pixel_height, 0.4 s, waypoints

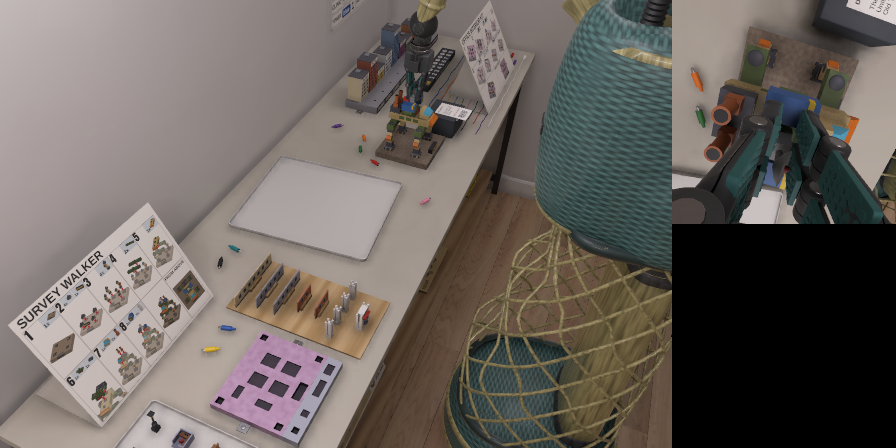R 263 977 1772, -2 100 1, 90 2 -44, 15. Base. Camera 1188, 0 66 75, 100 -1 0

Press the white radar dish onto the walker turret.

R414090216500500499485 B500500500
